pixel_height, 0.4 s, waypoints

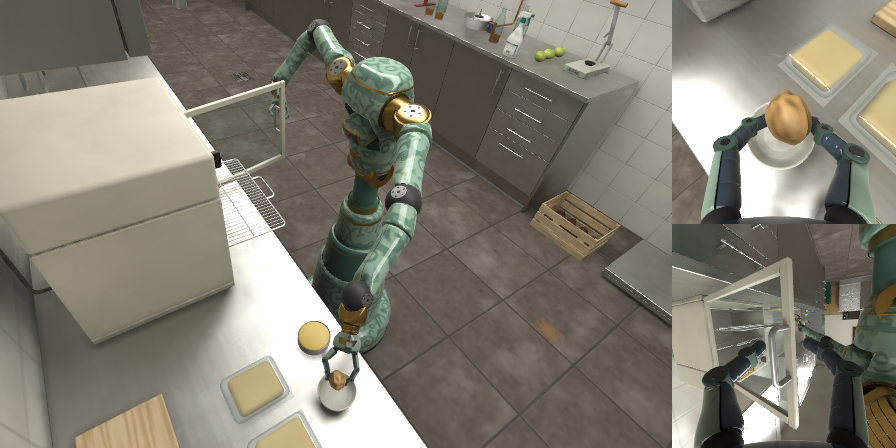R -148 717 1290, 13 34 -93, 99 0 14, 29, tips 0 -20 96, 0 20 97. L 77 763 325, -16 68 -72, -98 0 21, 26, tips 0 23 96, 0 -14 97. Camera 844, 6 70 71, 100 -9 0

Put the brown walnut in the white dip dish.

R279124093500500500499t500500500i500500500 L337385047500500500485t500496499i500507498
